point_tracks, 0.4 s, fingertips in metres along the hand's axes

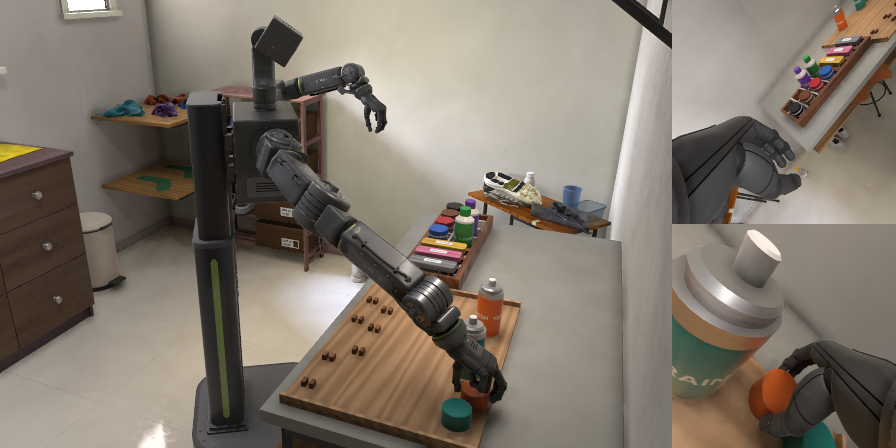R 258 307 1109, 0 93 37, 93 13 -33, 50, tips 13 7 104, 20 69 106, 5 71 106, -8 33 55, -18 33 50. L 129 -322 2041, 0 93 37, -81 -21 54, 15, tips 13 -25 105, 20 -53 105, 5 -54 105, -9 -34 55, -18 -33 50. Base. Camera 734, 0 -93 -37
0: (480.4, 333.6, 1.065)
1: (455.7, 385.5, 1.121)
2: (494.3, 393.9, 1.098)
3 thumb: (0.013, 0.007, 0.104)
4 index: (0.020, 0.069, 0.106)
5 middle: (0.005, 0.071, 0.106)
6 ring: (-0.008, 0.033, 0.055)
7 little: (-0.018, 0.033, 0.050)
10: (373.8, 92.3, 1.997)
11: (368.8, 127.4, 2.051)
12: (377.6, 128.7, 2.032)
13 thumb: (0.013, -0.025, 0.105)
14 index: (0.020, -0.053, 0.105)
15 middle: (0.005, -0.054, 0.105)
16 ring: (-0.009, -0.034, 0.055)
17 little: (-0.018, -0.033, 0.050)
base: (0.000, 0.000, 0.000)

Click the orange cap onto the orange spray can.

0: (480.9, 329.0, 1.061)
1: (461.0, 382.4, 1.115)
2: (489.9, 388.6, 1.097)
3 thumb: (0.014, 0.021, 0.103)
4 index: (0.019, 0.064, 0.105)
5 middle: (0.005, 0.064, 0.105)
6 ring: (-0.008, 0.033, 0.053)
7 little: (-0.018, 0.033, 0.048)
10: (373.8, 92.3, 1.997)
11: (368.7, 127.4, 2.051)
12: (377.6, 128.7, 2.032)
13 thumb: (0.012, -0.025, 0.104)
